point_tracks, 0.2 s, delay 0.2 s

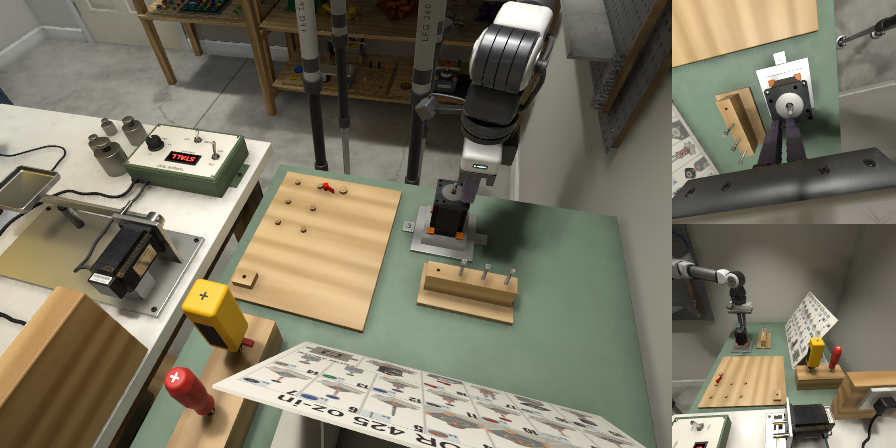R 210 -51 636, 7 62 78, 28 -76 58, 8. Base. Camera 612, -7 -62 -78
0: (484.3, 129.9, 0.542)
1: (467.0, 197.0, 0.628)
2: (468.5, 184.4, 0.644)
base: (0.000, 0.000, 0.000)

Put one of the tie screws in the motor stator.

0: (483.8, 131.9, 0.545)
1: (466.9, 196.8, 0.633)
2: (468.0, 187.6, 0.644)
